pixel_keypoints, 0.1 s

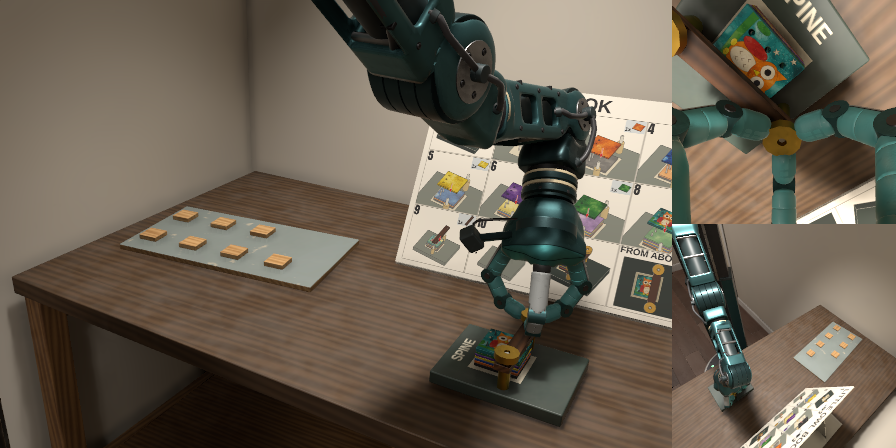R 232 119 836, -2 93 38, 24 -36 90, 21, tips 0 -20 135, 15 9 135, -16 9 136. Base. Camera 1330, 2 -92 -39

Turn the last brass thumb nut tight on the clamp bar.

R708509497689653509698642486t500504498i494496496m507495495 B500500500
